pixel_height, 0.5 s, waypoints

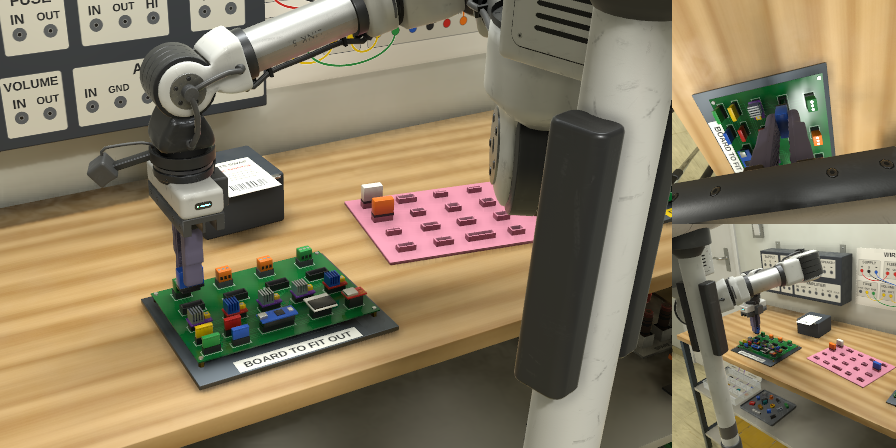R -156 556 934, -1 100 0, -47 0 88, 11. Base. Camera 628, 1 47 88, 100 -2 0

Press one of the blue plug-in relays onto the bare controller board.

R190282054501499498489 B500500500
